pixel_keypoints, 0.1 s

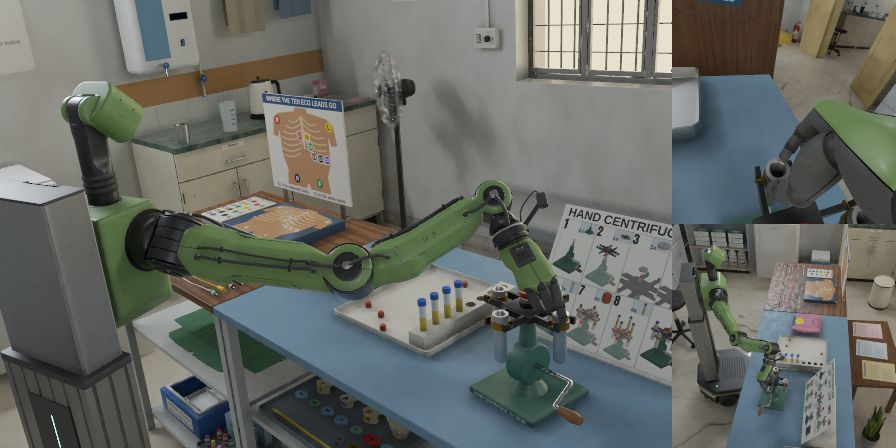R 387 152 1204, 46 83 31, 2 34 -94, 16, tips 15 25 124, 15 68 126, 7 44 66, -10 42 59. Base. Camera 791, -10 -94 -33

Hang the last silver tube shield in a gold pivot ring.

R694545499715621501722637497t500496500i500504500m500500499r500500500 B500500500
